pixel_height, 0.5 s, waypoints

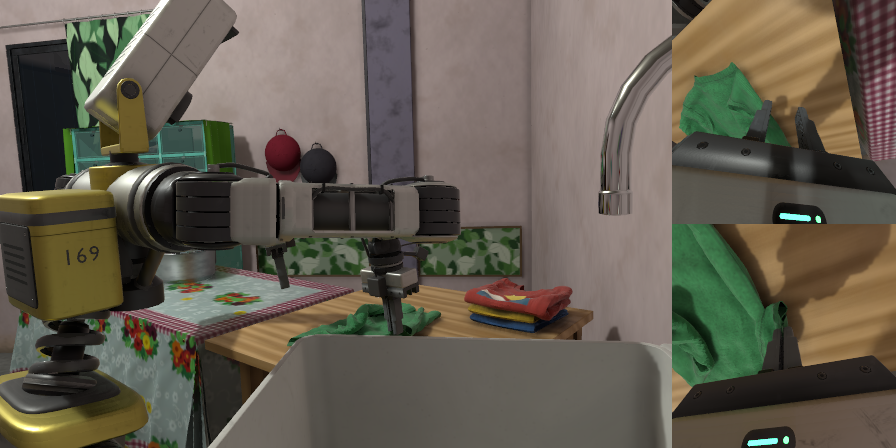R 103 342 1056, 10 99 3, 67 -4 -74, 2. L -134 283 1249, 17 99 -4, -12 6 99, 34. Base. Camera 400, -1 12 99, 100 5 0

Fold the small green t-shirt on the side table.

R372307088496500496498 L276281117504535497503 B500500500
